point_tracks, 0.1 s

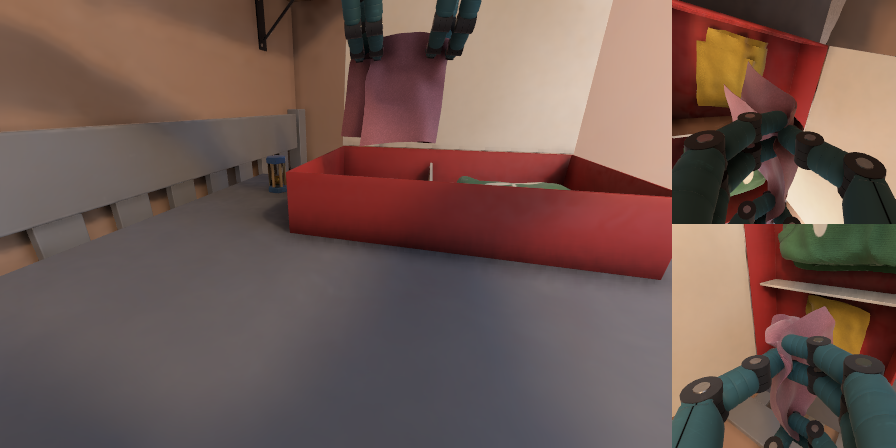R 129 -218 358, 2 56 83, -19 81 -55, 0, tips 0 -6 143, 12 6 145, -12 7 145. L 40 -224 375, 17 57 80, 9 -82 56, 0, tips 0 4 142, 12 -6 145, -12 -6 145. Base. Head 8 22. Camera 964, 0 -93 -37
0: (480.9, -103.6, 0.258)
1: (441.8, 38.8, 0.363)
2: (441.9, 46.7, 0.352)
3: (0.000, -0.006, 0.143)
4: (0.012, 0.006, 0.145)
5: (-0.012, 0.007, 0.145)
10: (356.0, -87.6, 0.278)
11: (366.8, 42.5, 0.380)
12: (366.4, 50.1, 0.369)
13: (0.000, 0.004, 0.142)
14: (0.012, -0.006, 0.145)
15: (-0.012, -0.006, 0.145)
base: (0.000, 0.000, 0.000)
head: (0.138, 0.384)

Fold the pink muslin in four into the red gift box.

0: (467.7, -90.5, 0.271)
1: (435.1, 42.7, 0.377)
2: (434.6, 50.6, 0.366)
3: (0.000, 0.011, 0.134)
4: (0.012, -0.008, 0.138)
5: (-0.012, -0.006, 0.139)
10: (350.0, -76.0, 0.292)
11: (362.9, 46.1, 0.394)
12: (362.1, 53.8, 0.383)
13: (0.000, -0.012, 0.133)
14: (0.012, 0.007, 0.138)
15: (-0.012, 0.008, 0.138)
